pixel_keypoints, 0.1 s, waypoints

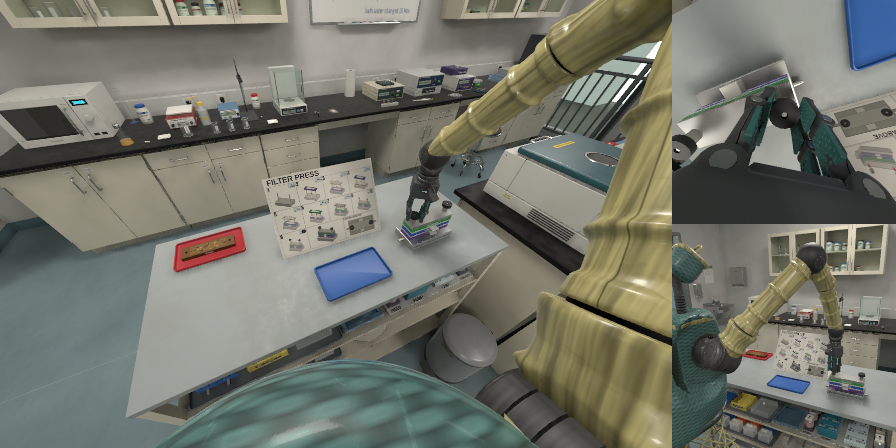R 289 -38 819, -1 72 69, -98 -16 15, 33. Base. Head -14 44. Camera 687, 0 -72 -69

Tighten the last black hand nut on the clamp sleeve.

R586441499580484499574482498 B500500500 E503500
